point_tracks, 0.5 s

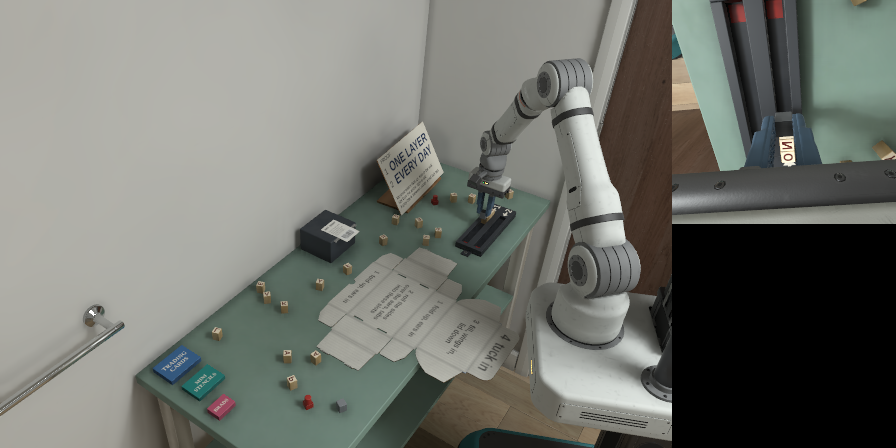R 435 -40 1850, -1 81 58, -81 -35 48, 17. Base. Camera 1123, 1 -81 -59
0: (489.3, 174.2, 1.780)
1: (489.0, 211.4, 1.842)
2: (477.5, 207.1, 1.859)
base: (0.000, 0.000, 0.000)

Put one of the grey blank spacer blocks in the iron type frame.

0: (487.9, 181.8, 1.795)
1: (485.0, 217.4, 1.861)
2: (478.8, 215.0, 1.870)
